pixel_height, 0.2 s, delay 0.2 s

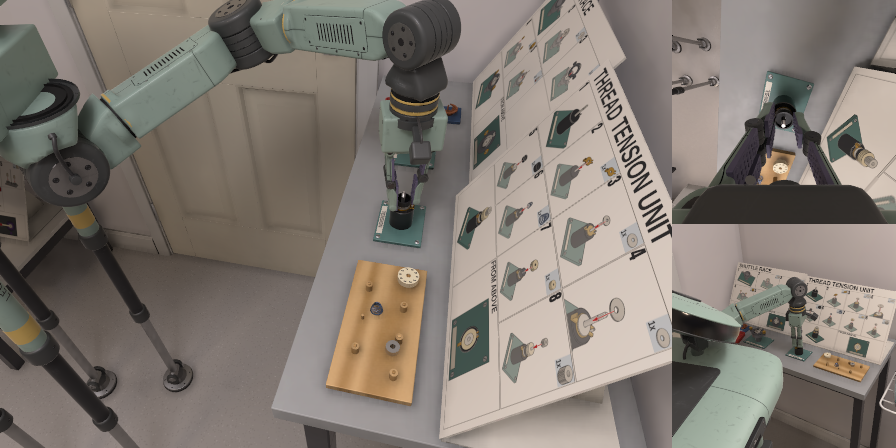R 97 460 534, 0 100 0, 100 0 2, 23. Camera 529, -1 70 71, 100 2 0

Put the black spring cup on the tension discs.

R403192069500500500515
